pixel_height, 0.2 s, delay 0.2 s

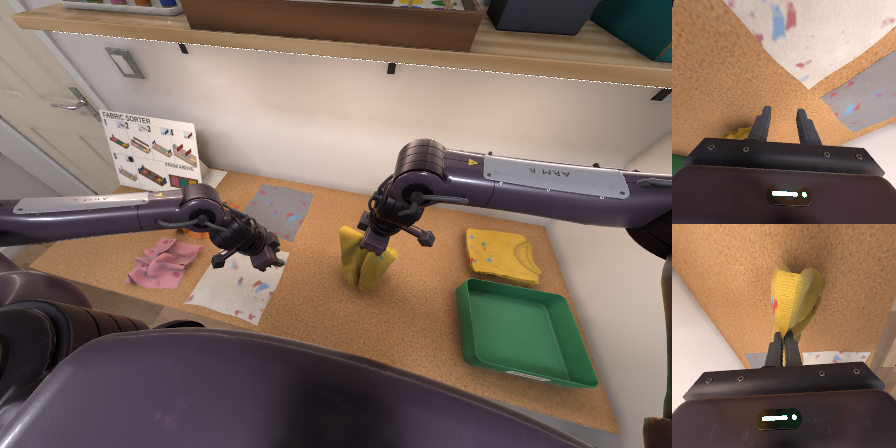R 84 489 303, -11 96 25, -37 20 -91, 4. L -169 581 304, 23 95 21, -44 -9 90, 36. Base. Camera 712, 0 81 59, 100 0 0

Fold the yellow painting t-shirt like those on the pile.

R380230245509519493499 L277256131 B500500500
